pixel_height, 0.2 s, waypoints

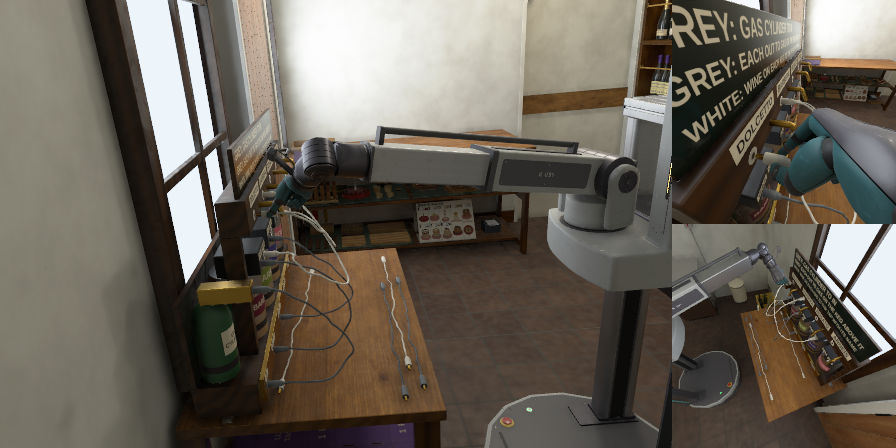R -184 370 1128, -63 78 5, 7 -1 100, 0, tips 17 36 122, 16 62 122, 7 33 70, -8 29 64, -17 31 56. Base. Camera 798, -3 34 94, 100 8 0

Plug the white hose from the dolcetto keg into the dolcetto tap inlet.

R269211428t501508497i501491498m500500500r500500499l500500500 B500500500
